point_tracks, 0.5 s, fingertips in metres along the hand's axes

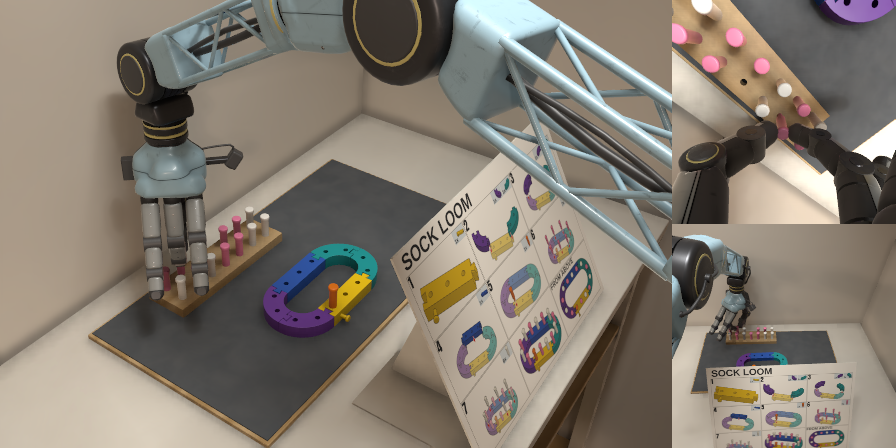R -232 36 1197, 0 87 49, 17 48 -86, 9, tips 0 -18 175, 30 118 163, 0 14 177, -30 113 167. Base. Camera 823, 2 -81 -59
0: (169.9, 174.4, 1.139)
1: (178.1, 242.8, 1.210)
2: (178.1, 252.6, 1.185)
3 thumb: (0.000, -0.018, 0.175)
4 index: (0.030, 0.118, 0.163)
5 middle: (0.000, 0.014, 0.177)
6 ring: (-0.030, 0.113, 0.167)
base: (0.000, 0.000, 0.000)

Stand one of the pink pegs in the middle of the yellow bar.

0: (215.3, 135.1, 1.090)
1: (221.2, 210.2, 1.157)
2: (221.8, 216.8, 1.140)
3 thumb: (0.000, -0.008, 0.171)
4 index: (0.030, 0.103, 0.173)
5 middle: (0.000, -0.002, 0.170)
6 ring: (-0.030, 0.109, 0.170)
